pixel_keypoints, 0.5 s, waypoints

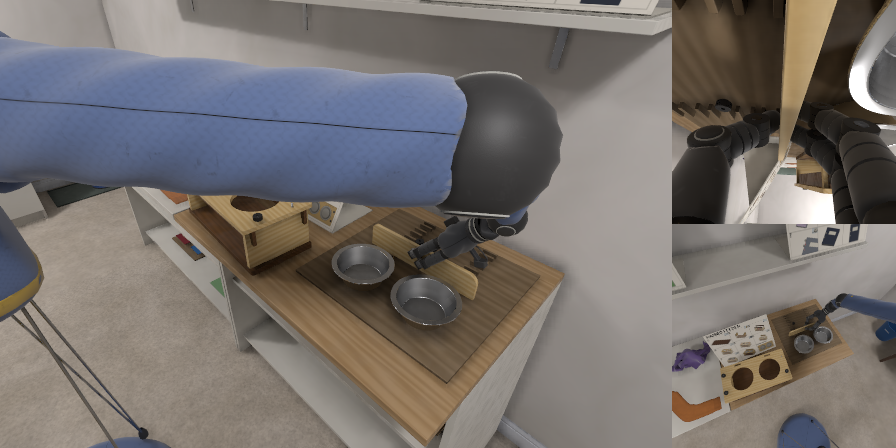R 222 76 987, -46 34 82, -72 39 -57, 5, tips 0 -13 177, 15 14 178, -15 14 178. Base. Camera 685, 0 -83 -56

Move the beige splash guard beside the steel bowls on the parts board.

R619515495587536493584540497t500523487i500480491m500481492 B500500500
